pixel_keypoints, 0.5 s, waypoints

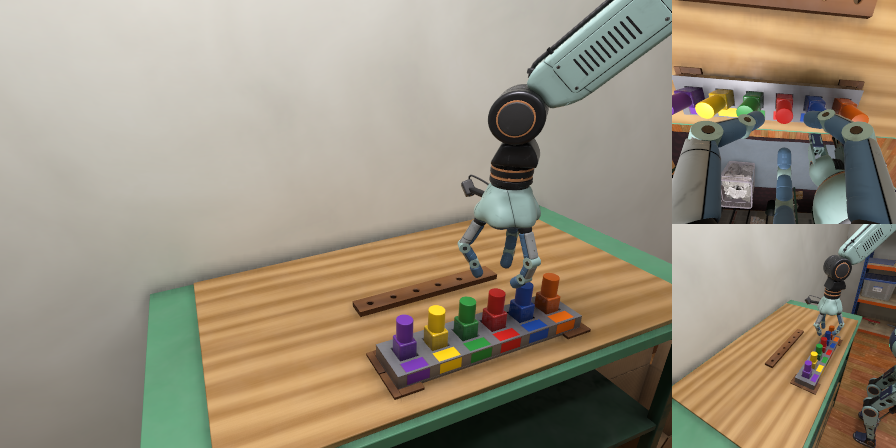R 268 75 698, 6 91 42, 99 -1 -11, 52, tips 0 -34 146, 29 17 146, -29 18 146. Base. Camera 1376, -6 -91 -42

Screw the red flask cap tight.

R675407457644517461687516462t500500500i500500500m500499500 B500500500
